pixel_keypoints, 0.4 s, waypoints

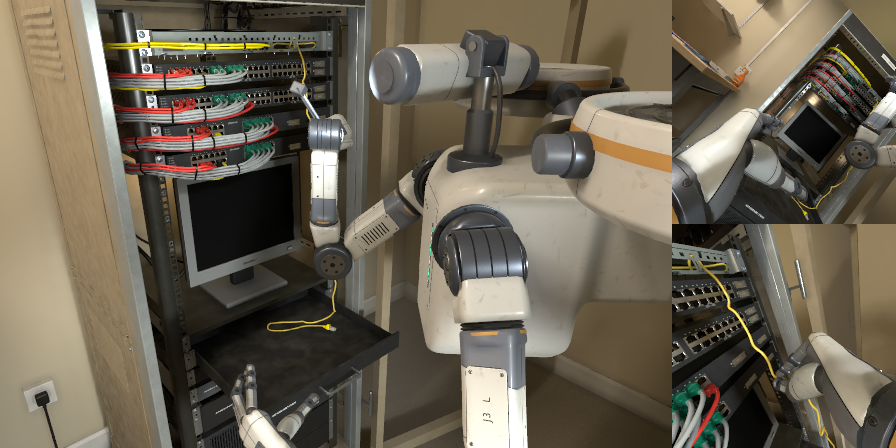R -45 -197 1093, -47 18 86, 71 -50 49, 0, tips 15 36 124, 17 49 125, 6 45 63, -10 43 56, -22 42 51. L -93 272 790, 17 -46 87, 92 39 2, 96, tips 15 12 123, 21 -106 124, 4 -106 125, -13 -107 122, -28 -104 102. Camera 765, 0 -93 -38

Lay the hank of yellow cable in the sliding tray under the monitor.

R499390508474420507479414507t501512496i502486494m500500500r500500500l500500500 L422833500
